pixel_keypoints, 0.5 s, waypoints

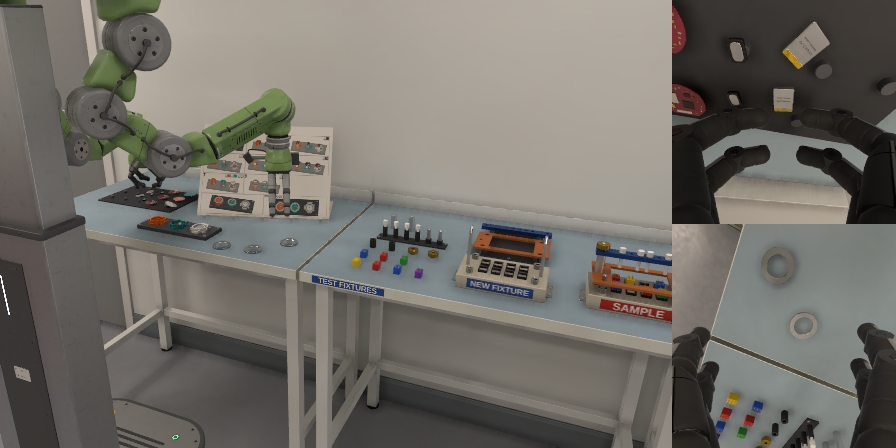R -150 -58 1489, -1 93 36, -9 -36 93, 126, tips 18 -74 147, 18 74 147, -18 74 147, -18 -74 147. L -656 -141 1982, 5 74 67, -99 -6 14, 23, tips 19 20 131, 18 -20 130, -18 -19 130, -18 19 130. Base. Camera 612, 1 -93 -36

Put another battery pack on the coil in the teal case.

R442401500 L309407504310447504325449504t500500500i500500500m500500500r500500500 B500500500
